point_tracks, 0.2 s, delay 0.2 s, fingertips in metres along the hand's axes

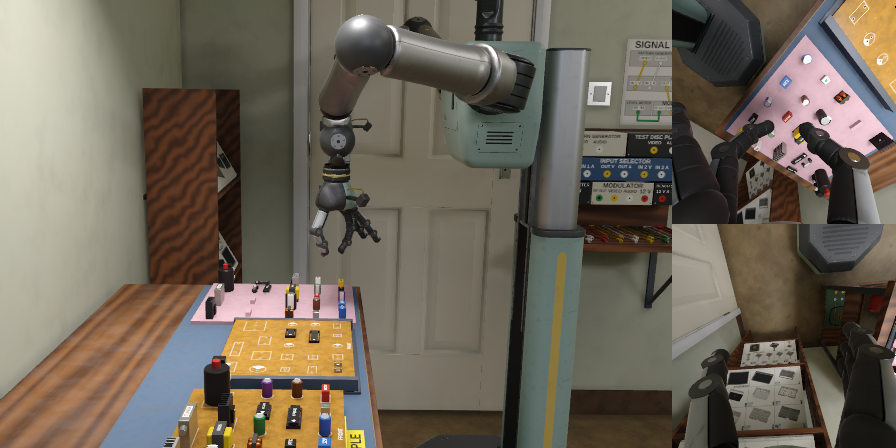R 9 -174 1999, -1 98 19, 0 19 -98, 126, tips 0 -75 145, 23 74 147, 0 74 147, -23 74 147. L -3 50 1473, -2 98 20, -79 11 -61, 28, tips 0 27 145, 23 -102 129, 0 -19 147, -23 -102 129. Base. Camera 1237, 1 -98 -19
0: (338.4, 123.7, 1.976)
1: (337.8, 161.9, 2.071)
2: (338.1, 167.1, 1.927)
3 thumb: (0.000, -0.075, 0.145)
4 index: (0.023, 0.074, 0.147)
5 middle: (0.000, 0.074, 0.147)
6 ring: (-0.023, 0.074, 0.147)
10: (335.0, 191.8, 1.449)
11: (324.9, 247.3, 1.459)
12: (342.2, 244.5, 1.488)
13 thumb: (0.000, 0.027, 0.145)
14 index: (0.023, -0.102, 0.129)
15 middle: (0.000, -0.019, 0.147)
16 ring: (-0.023, -0.102, 0.129)
base: (0.000, 0.000, 0.000)

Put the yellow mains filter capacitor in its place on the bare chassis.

0: (338.5, 123.6, 1.977)
1: (337.7, 161.8, 2.071)
2: (338.1, 167.0, 1.928)
10: (341.7, 198.2, 1.571)
11: (331.6, 248.2, 1.591)
12: (349.8, 248.0, 1.597)
13 thumb: (0.000, 0.022, 0.145)
14 index: (0.023, -0.103, 0.129)
16 ring: (-0.023, -0.103, 0.129)
base: (0.000, 0.000, -0.001)
